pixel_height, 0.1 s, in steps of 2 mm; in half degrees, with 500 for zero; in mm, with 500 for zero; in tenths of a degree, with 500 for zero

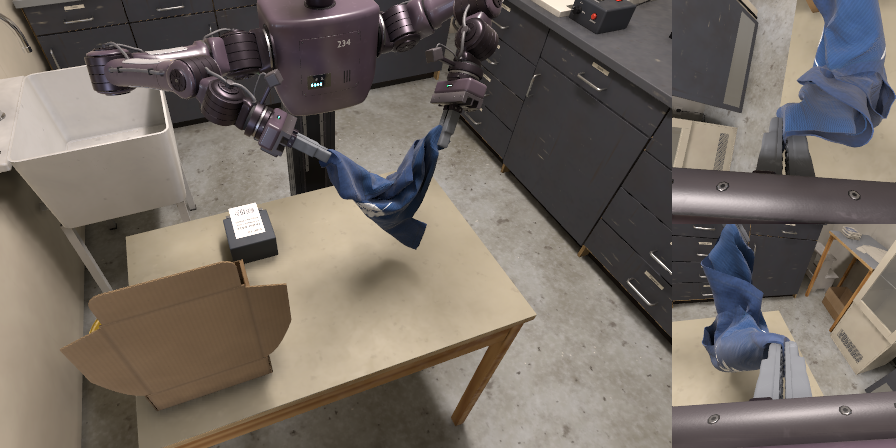R -23 554 685, 88 44 -17, -2 -32 -95, 2. L 217 567 744, -31 71 -63, -36 52 77, 3. Base. Camera 1759, 0 74 67, 100 0 0

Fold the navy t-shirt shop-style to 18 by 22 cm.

R324162589507496492499 L442130608497494488497 B500500500
